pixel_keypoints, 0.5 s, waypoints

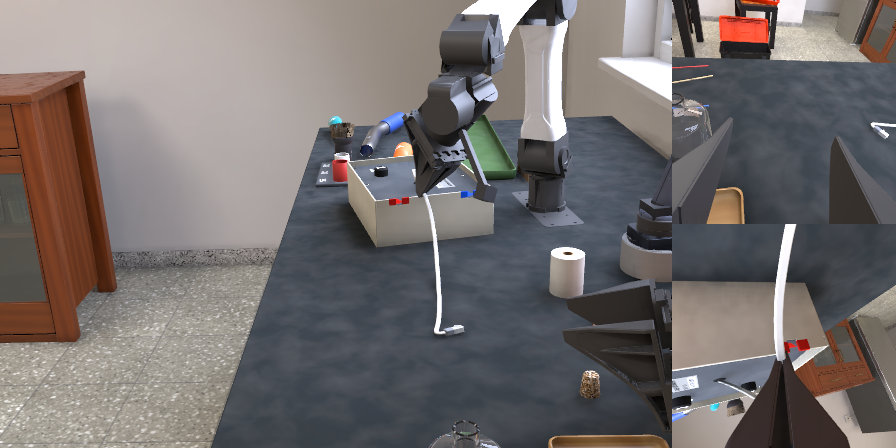R 135 -53 1230, -46 55 69, -77 13 -62, 1. L 231 90 748, -91 18 37, 31 -28 91, 75. Camera 478, -5 -94 -34

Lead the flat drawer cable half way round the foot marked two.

R628328522593408517589414518 L867611500
